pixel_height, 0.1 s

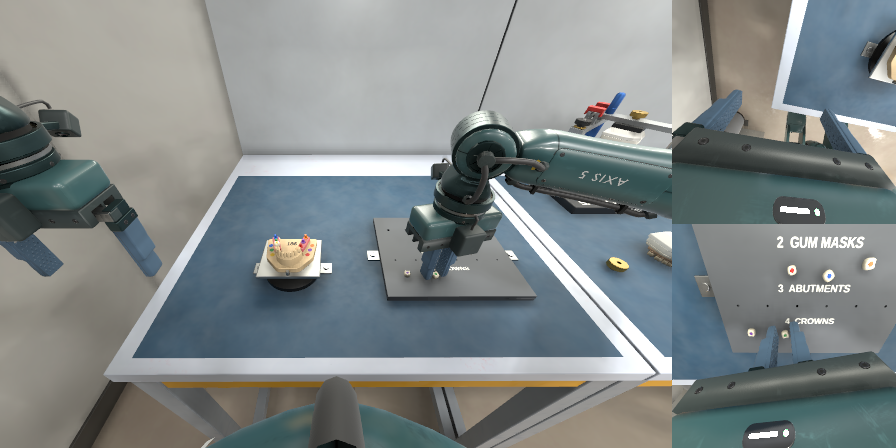R 161 323 271, 0 100 -1, 97 1 23, 18. L -276 225 197, 0 100 0, 100 0 0, 110. Base. Head 0 40. Camera 349, 0 64 77, 100 0 0

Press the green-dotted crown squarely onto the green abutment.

R434268026 L097263124 B500500500
